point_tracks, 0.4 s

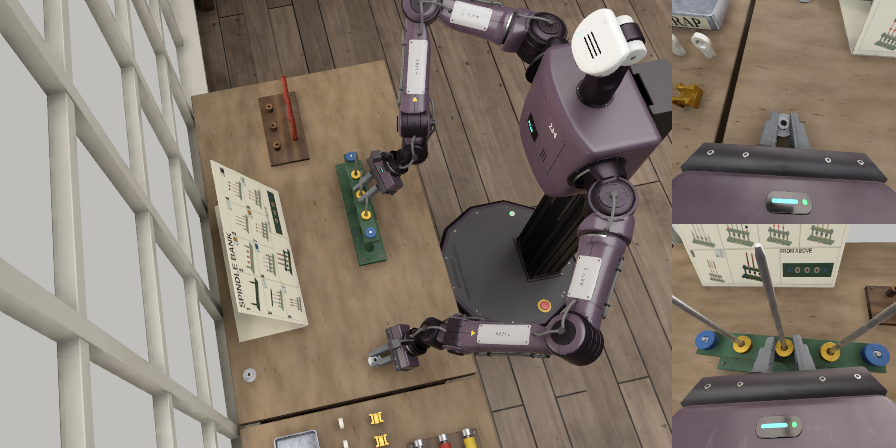R 69 -86 1795, -64 53 55, -37 -85 38, 26. L 104 356 1720, -68 42 60, -20 -89 40, 15. Base. Camera 1744, -2 -40 -92
0: (390.0, 166.8, 1.729)
1: (363.1, 198.8, 1.786)
2: (356.7, 185.0, 1.804)
10: (408.4, 343.7, 1.648)
11: (373.1, 351.3, 1.727)
12: (376.1, 364.4, 1.713)
base: (0.000, 0.000, 0.000)

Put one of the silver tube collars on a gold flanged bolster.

0: (389.9, 166.8, 1.730)
1: (364.6, 201.9, 1.784)
2: (355.6, 182.4, 1.809)
10: (409.7, 333.9, 1.625)
11: (374.5, 343.8, 1.703)
12: (376.0, 351.5, 1.694)
